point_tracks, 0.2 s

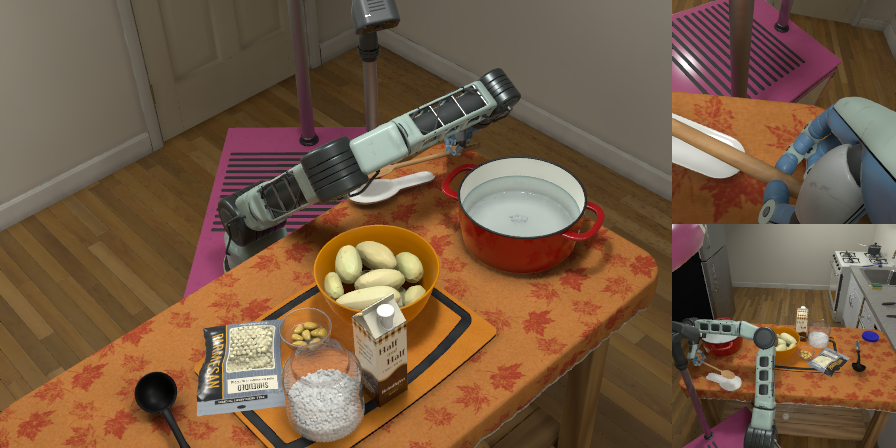R 267 -162 2251, -23 90 36, -25 -42 87, 1, tips 15 28 91, 15 46 92, 5 38 53, -9 36 47, -18 35 43. Camera 2369, -7 -74 -67
0: (463.8, 105.0, 2.208)
1: (451.0, 155.3, 2.242)
2: (447.7, 152.1, 2.261)
3: (0.015, 0.028, 0.091)
4: (0.015, 0.046, 0.092)
5: (0.005, 0.038, 0.053)
6: (-0.009, 0.036, 0.047)
7: (-0.018, 0.035, 0.043)

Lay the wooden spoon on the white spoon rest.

0: (460.0, 108.6, 2.236)
1: (447.3, 158.4, 2.268)
2: (443.5, 155.4, 2.285)
3: (0.017, 0.047, 0.078)
4: (0.020, 0.027, 0.076)
